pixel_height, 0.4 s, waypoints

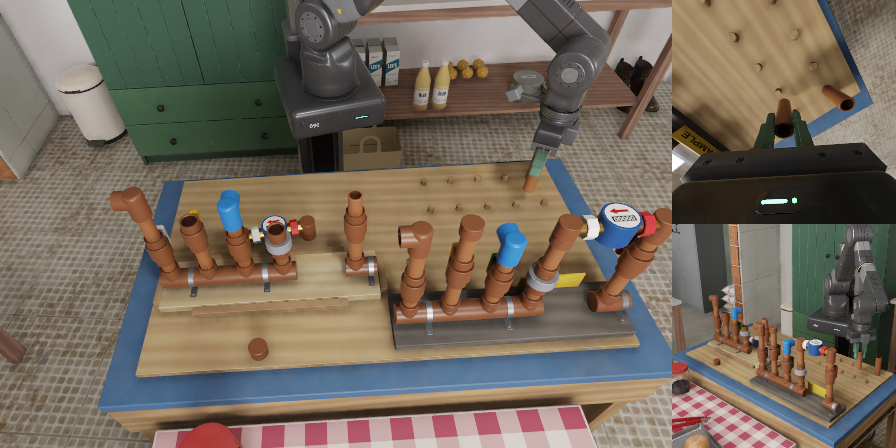R 396 635 708, 0 100 0, 49 0 87, 23. Base. Camera 763, -3 75 66, 100 3 0

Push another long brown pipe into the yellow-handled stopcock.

R483161177500523500477 B500500500
